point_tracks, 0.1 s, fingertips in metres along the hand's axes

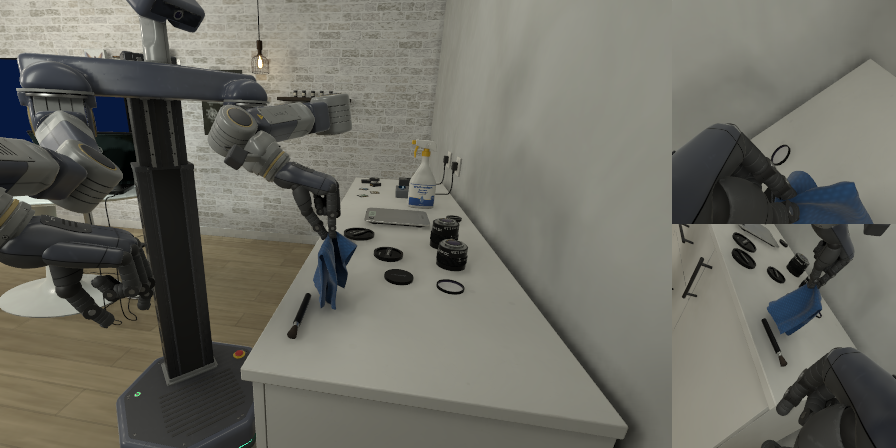R -255 101 393, 11 90 41, 76 -34 55, 13, tips 15 27 124, 15 67 126, 7 44 74, -10 40 66, -22 39 60. L -16 14 588, 25 92 29, -97 22 12, 0, tips 12 -41 125, 16 -54 126, 6 -45 63, -10 -43 56, -22 -42 51. Camera 346, 3 -95 -31
0: (80.4, 216.1, 0.344)
1: (107.6, 313.7, 0.384)
2: (138.3, 300.4, 0.402)
3 thumb: (0.015, 0.027, 0.124)
4 index: (0.015, 0.067, 0.126)
5 middle: (0.007, 0.044, 0.074)
6 ring: (-0.010, 0.040, 0.066)
7 little: (-0.022, 0.039, 0.060)
10: (308.2, 166.0, 0.553)
11: (321.0, 232.0, 0.589)
12: (331.6, 229.5, 0.587)
13 thumb: (0.012, -0.041, 0.125)
14 index: (0.016, -0.054, 0.126)
15 middle: (0.006, -0.045, 0.063)
16 ring: (-0.010, -0.043, 0.056)
17 little: (-0.022, -0.042, 0.051)

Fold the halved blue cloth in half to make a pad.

0: (80.3, 216.1, 0.344)
1: (107.8, 313.6, 0.384)
2: (138.1, 300.5, 0.402)
4 index: (0.015, 0.066, 0.126)
7 little: (-0.021, 0.040, 0.059)
10: (308.9, 166.4, 0.553)
11: (321.5, 232.3, 0.590)
12: (332.5, 229.8, 0.587)
13 thumb: (0.018, -0.066, 0.115)
14 index: (0.021, -0.029, 0.115)
16 ring: (-0.011, -0.044, 0.056)
